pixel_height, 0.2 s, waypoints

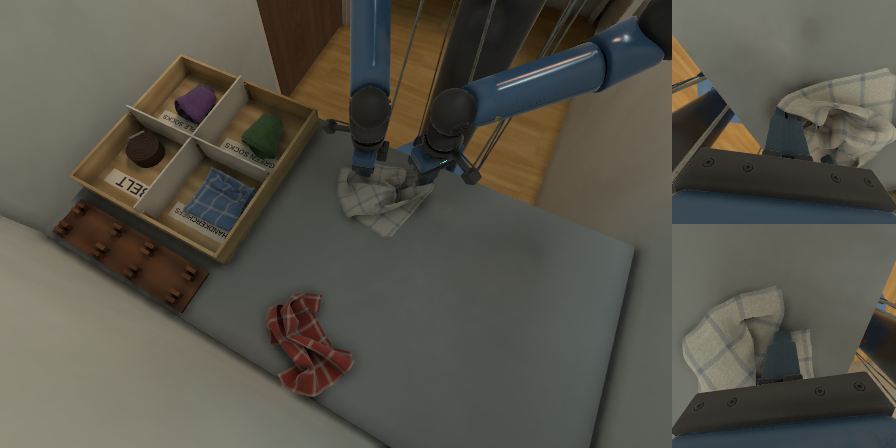R 41 717 428, 0 100 1, 23 -1 97, 0. L 177 683 383, 0 100 -1, -91 0 -42, 2. Base. Camera 731, -4 93 37, 100 4 0

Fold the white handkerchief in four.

R365169021499501500501 L425178048500500500498 B500499500
